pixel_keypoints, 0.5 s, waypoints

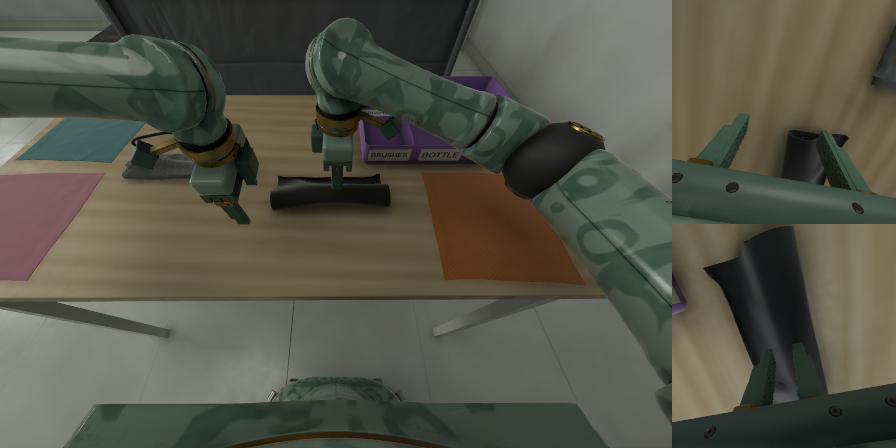R 2 -93 468, -2 54 84, -1 84 -54, 20. L -164 -47 419, 0 44 90, 0 -90 44, 75. Base. Head 0 57. Camera 403, 0 -54 -84

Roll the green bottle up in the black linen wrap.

R501359508 L380389500 B500500500 E499500
